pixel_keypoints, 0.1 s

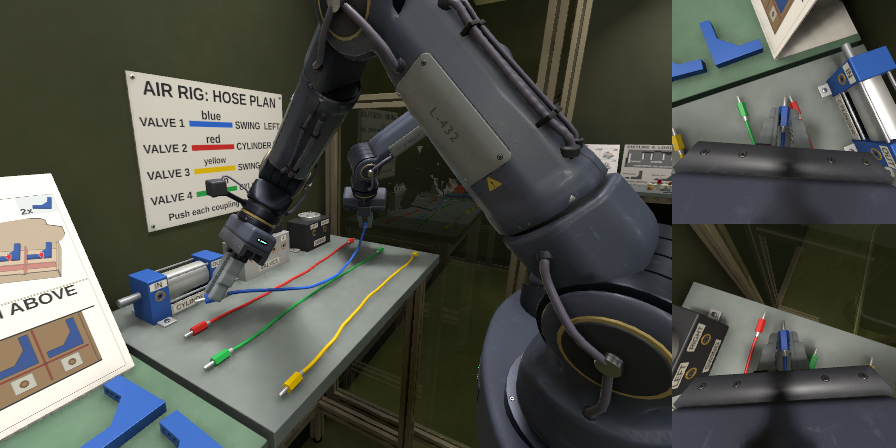R 84 -4 960, 8 65 76, 99 4 -13, 13. L -194 107 537, -49 87 -10, -55 -22 81, 13. Base. Camera 320, 1 -97 -26

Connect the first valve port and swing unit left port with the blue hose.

R529445496521490495529491500 L419490498380579506381585524 B500500500
